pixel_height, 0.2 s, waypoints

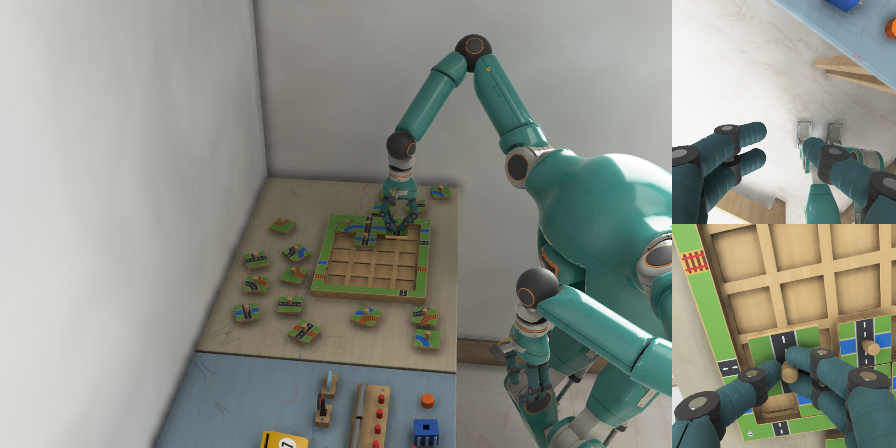R 140 1119 1637, 0 100 0, -96 0 28, 2, tips 0 -10 146, 12 9 147, -12 11 147. L 328 1059 1003, 0 100 -1, -37 1 93, 27, tips 0 23 145, 12 -21 146, -12 -21 146. Base. Camera 1199, -1 56 83, 100 2 0

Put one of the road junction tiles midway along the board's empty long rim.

R406232077499502499498t500502499i500498499m500498499 L521385140500500500501t500500500i500500500m500500500 B500500500
